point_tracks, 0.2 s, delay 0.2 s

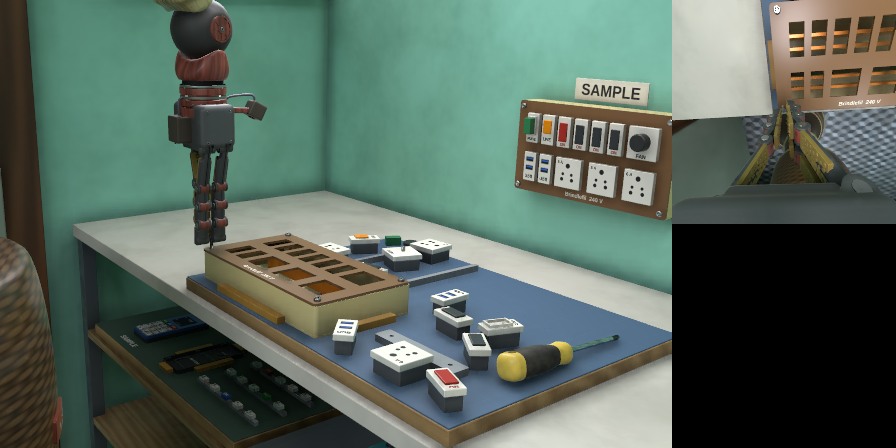R -185 7 1106, -2 97 25, 58 21 -78, 7. Camera 380, 2 -97 -25
0: (203.5, 144.3, 1.076)
1: (201.4, 225.7, 1.117)
2: (210.1, 229.9, 1.095)

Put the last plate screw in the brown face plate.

0: (203.4, 149.5, 1.077)
1: (202.5, 231.2, 1.115)
2: (208.8, 234.4, 1.100)
